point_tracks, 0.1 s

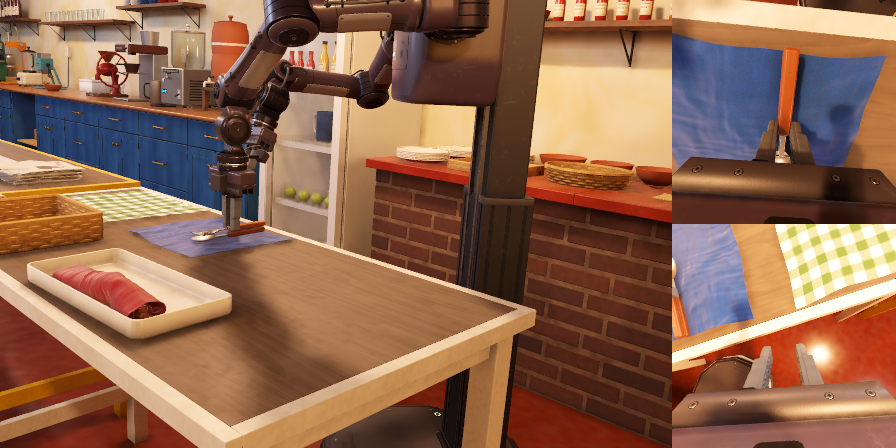R -237 -131 1682, -37 93 -7, -53 -15 83, 30. L -229 0 1435, -5 97 22, 70 19 -68, 15. Base. Camera 362, 5 -97 -22
0: (260.2, 128.9, 1.690)
1: (246.8, 172.6, 1.661)
2: (238.7, 171.0, 1.703)
10: (231.4, 168.5, 1.408)
11: (235.3, 224.4, 1.423)
12: (225.8, 221.3, 1.446)
base: (0.000, 0.000, 0.000)

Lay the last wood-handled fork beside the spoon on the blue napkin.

0: (260.1, 128.9, 1.690)
1: (246.8, 172.7, 1.661)
2: (238.7, 171.1, 1.703)
10: (231.4, 168.5, 1.408)
11: (237.4, 225.1, 1.418)
12: (223.8, 220.7, 1.452)
